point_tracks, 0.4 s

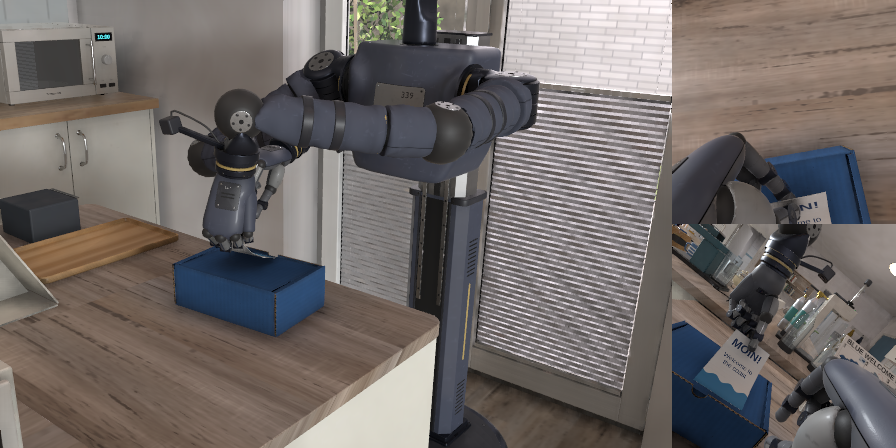R -152 -28 1273, -28 95 -12, -45 -25 -86, 6, tips 15 31 125, 15 61 126, 7 44 74, -10 40 66, -21 39 60. L -177 27 1118, -4 49 87, 17 -86 49, 0, tips 15 -40 124, 17 -50 125, 6 -45 62, -10 -43 56, -22 -42 51. Base. Camera 1379, 2 -95 -32
0: (270.8, 145.3, 1.288)
1: (255.2, 209.3, 1.285)
2: (247.2, 205.5, 1.262)
3: (0.015, 0.031, 0.125)
4: (0.015, 0.061, 0.126)
5: (0.007, 0.044, 0.074)
6: (-0.010, 0.040, 0.066)
7: (-0.021, 0.039, 0.060)
10: (215.7, 201.1, 1.014)
11: (225.2, 234.6, 1.123)
12: (222.1, 245.5, 1.113)
13: (0.015, -0.040, 0.124)
14: (0.017, -0.050, 0.125)
15: (0.006, -0.045, 0.062)
16: (-0.010, -0.043, 0.056)
17: (-0.022, -0.042, 0.051)
base: (0.000, 0.000, 0.000)

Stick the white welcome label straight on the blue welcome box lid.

0: (270.8, 145.3, 1.288)
1: (255.2, 209.4, 1.285)
2: (247.1, 205.5, 1.262)
4: (0.015, 0.062, 0.126)
5: (0.006, 0.043, 0.074)
10: (212.6, 214.6, 1.014)
11: (222.3, 246.9, 1.123)
12: (219.1, 258.0, 1.113)
13: (0.019, -0.054, 0.119)
14: (0.020, -0.035, 0.118)
15: (0.006, -0.045, 0.063)
17: (-0.021, -0.041, 0.051)
